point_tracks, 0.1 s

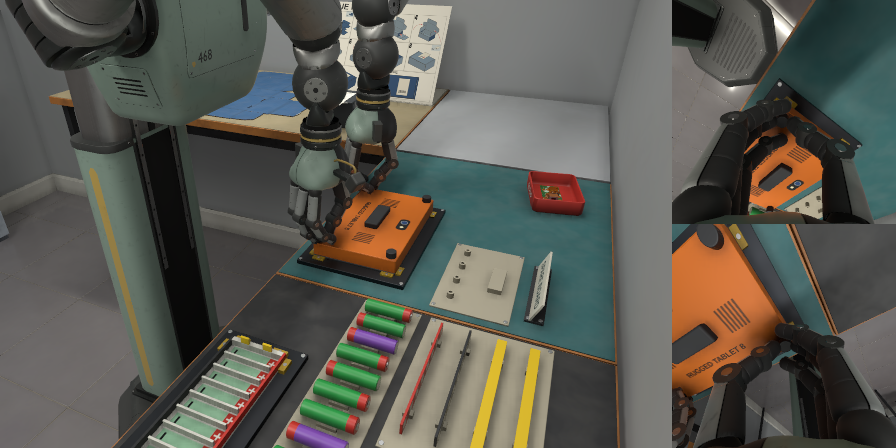R -22 10 810, 0 87 49, -77 32 -56, 10, tips 0 -13 144, 23 0 144, 0 15 147, -23 0 144. L 61 -81 964, -2 86 50, 99 -6 15, 10, tips 0 12 144, 23 -2 143, 0 -15 147, -23 -1 143. Base. Camera 467, -1 -86 -50
0: (320.4, 159.4, 0.751)
1: (328.8, 226.3, 0.818)
2: (314.0, 232.3, 0.801)
3: (0.000, -0.013, 0.144)
4: (0.023, 0.000, 0.144)
5: (0.000, 0.015, 0.147)
6: (-0.023, 0.000, 0.144)
10: (370.8, 119.5, 0.904)
11: (374.9, 180.1, 0.966)
12: (359.4, 180.8, 0.962)
13: (0.000, 0.012, 0.144)
14: (0.023, -0.002, 0.143)
15: (0.000, -0.015, 0.147)
16: (-0.023, -0.001, 0.143)
base: (0.000, 0.000, 0.000)

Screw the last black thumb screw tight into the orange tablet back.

0: (320.8, 160.6, 0.749)
1: (327.2, 229.6, 0.811)
2: (314.8, 230.7, 0.807)
3: (0.000, -0.001, 0.139)
4: (0.023, -0.001, 0.143)
5: (0.000, 0.002, 0.143)
10: (370.4, 120.1, 0.902)
11: (371.6, 181.6, 0.961)
12: (361.6, 179.8, 0.967)
13: (0.000, 0.000, 0.139)
15: (0.000, -0.003, 0.143)
16: (-0.023, 0.000, 0.143)
